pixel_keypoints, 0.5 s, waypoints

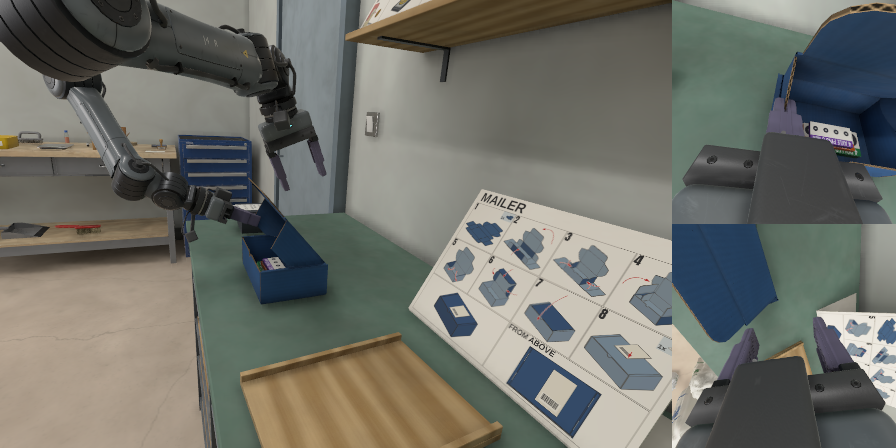R -67 -97 739, 28 85 45, 90 -39 18, 70. L -212 -11 938, 82 31 49, 42 27 -87, 2. Base. Camera 395, 6 -96 -29

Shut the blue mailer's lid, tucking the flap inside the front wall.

R430343627429432608465412615 L372469500419493504417491497 B500500500
